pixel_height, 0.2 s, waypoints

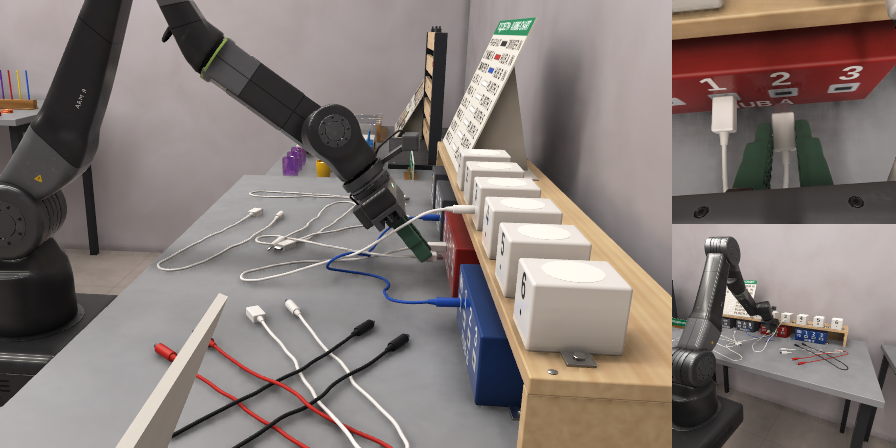R 134 316 934, 63 78 -5, -8 1 -100, 17. Base. Camera 362, 0 28 96, 100 -1 0

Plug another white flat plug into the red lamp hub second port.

R428249047500500500493 B500500500
